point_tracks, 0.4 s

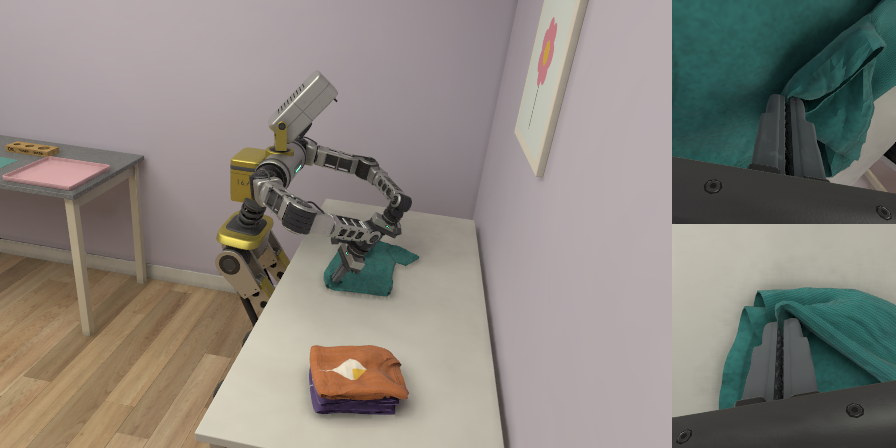R 1 182 1827, -51 75 43, -27 -61 75, 3. L 137 77 2076, -50 75 43, -86 -41 -29, 2. Base. Camera 1735, 8 -91 -41
0: (353.8, 251.0, 1.776)
1: (336.3, 279.0, 1.819)
2: (334.5, 274.4, 1.836)
10: (387.4, 219.5, 2.025)
11: (368.0, 241.8, 2.073)
12: (372.9, 244.1, 2.079)
base: (0.000, 0.000, 0.000)

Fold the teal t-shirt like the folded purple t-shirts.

0: (353.9, 251.2, 1.776)
1: (336.2, 279.0, 1.819)
2: (334.6, 274.6, 1.835)
10: (387.5, 219.4, 2.024)
11: (368.2, 241.7, 2.072)
12: (372.9, 244.0, 2.079)
